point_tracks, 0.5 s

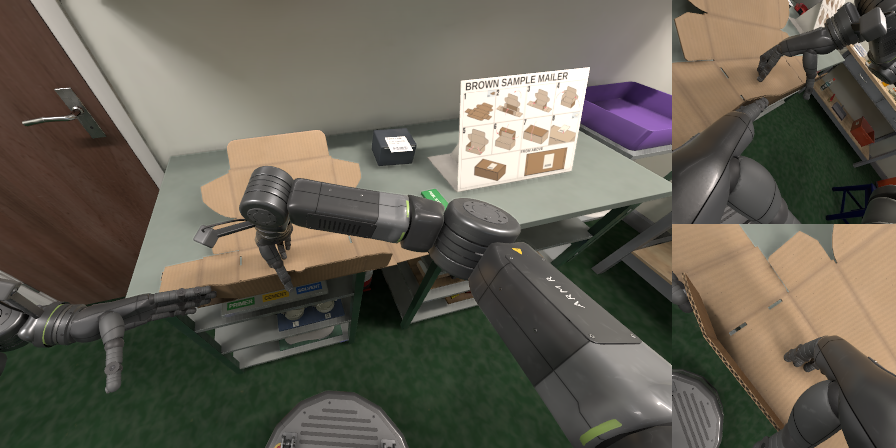R -118 105 544, 23 87 44, -48 -29 83, 96, tips 16 -8 123, 21 104 125, 4 106 125, -13 107 121, -28 104 102. L -274 193 414, 82 55 -14, -44 47 -76, 96, tips 17 30 115, 27 -145 96, 4 -153 101, -18 -147 95, -38 -123 85. Base. Head 3 45. Camera 1358, 0 -66 -75
0: (259.6, 223.5, 0.491)
1: (288.7, 285.4, 0.496)
2: (272.2, 260.7, 0.592)
3: (0.016, -0.008, 0.123)
4: (0.021, 0.104, 0.125)
5: (0.004, 0.106, 0.125)
6: (-0.013, 0.107, 0.121)
7: (-0.028, 0.104, 0.102)
10: (115.5, 297.6, 0.431)
11: (129.5, 374.1, 0.370)
12: (197.6, 314.7, 0.459)
13: (0.017, 0.030, 0.115)
14: (0.027, -0.145, 0.096)
15: (0.004, -0.153, 0.101)
16: (-0.018, -0.147, 0.095)
17: (-0.038, -0.123, 0.085)
base: (0.000, 0.000, 0.000)
head: (0.055, 0.790)

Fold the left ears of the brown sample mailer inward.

0: (261.3, 226.6, 0.503)
1: (290.0, 287.3, 0.504)
2: (274.1, 264.1, 0.601)
3: (0.015, -0.012, 0.123)
4: (0.021, 0.106, 0.124)
5: (0.007, 0.130, 0.118)
6: (-0.013, 0.106, 0.121)
10: (129.6, 264.3, 0.473)
11: (140.6, 327.9, 0.407)
12: (203.2, 282.7, 0.495)
13: (0.017, 0.031, 0.114)
14: (0.026, -0.148, 0.091)
15: (0.005, -0.154, 0.102)
